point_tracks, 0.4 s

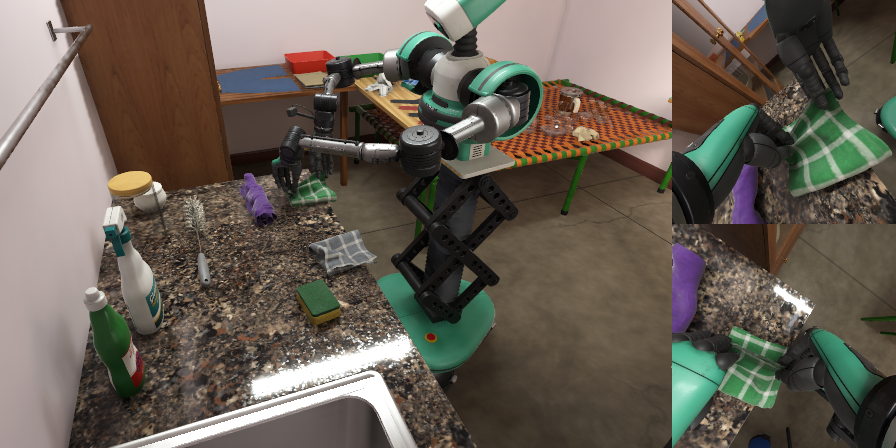R -57 -152 1346, 7 99 -16, -24 17 96, 0, tips 14 40 124, 21 51 126, 4 48 126, -12 46 122, -28 49 110. L -128 -113 1307, 1 82 58, 33 54 -77, 0, tips 15 -39 124, 22 -51 126, 4 -48 126, -13 -47 122, -28 -49 110. Base. Camera 826, -1 -82 -57
0: (314.5, 137.7, 1.364)
1: (317.5, 173.4, 1.336)
2: (316.2, 175.2, 1.355)
3: (0.014, 0.040, 0.124)
4: (0.021, 0.051, 0.126)
5: (0.004, 0.048, 0.126)
6: (-0.012, 0.046, 0.122)
7: (-0.028, 0.049, 0.110)
10: (290.0, 149.8, 1.237)
11: (293.7, 187.5, 1.299)
12: (292.0, 184.4, 1.314)
13: (0.015, -0.039, 0.124)
14: (0.022, -0.051, 0.126)
15: (0.004, -0.048, 0.126)
16: (-0.013, -0.047, 0.122)
17: (-0.028, -0.049, 0.110)
base: (0.000, 0.000, 0.000)

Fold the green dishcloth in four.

0: (314.8, 138.4, 1.365)
1: (317.8, 174.4, 1.339)
2: (316.4, 176.1, 1.358)
3: (0.020, 0.079, 0.102)
4: (0.019, 0.029, 0.115)
5: (0.005, 0.036, 0.119)
7: (-0.028, 0.050, 0.110)
10: (290.1, 152.2, 1.241)
11: (293.6, 189.7, 1.302)
12: (292.0, 186.5, 1.318)
13: (0.020, -0.078, 0.102)
14: (0.018, -0.026, 0.114)
15: (0.005, -0.037, 0.119)
16: (-0.013, -0.048, 0.121)
